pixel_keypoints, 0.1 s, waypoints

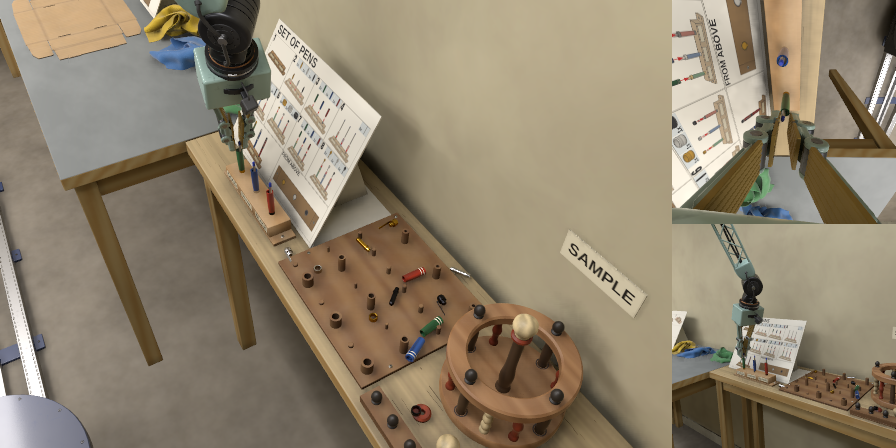R -205 -178 1242, -11 43 89, -94 24 -24, 13. Camera 869, 0 -71 -71

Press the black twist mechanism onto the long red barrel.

R399316500408368500393373500
